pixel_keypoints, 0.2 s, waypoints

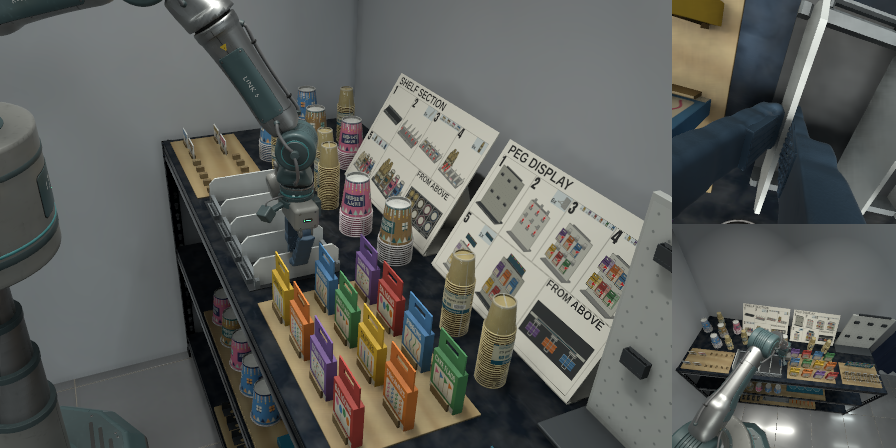R -78 72 1266, -3 86 51, -39 -48 79, 3. Base. Camera 746, 2 -86 -51

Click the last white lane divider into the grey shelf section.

R460471498461553500458547497 B499500500
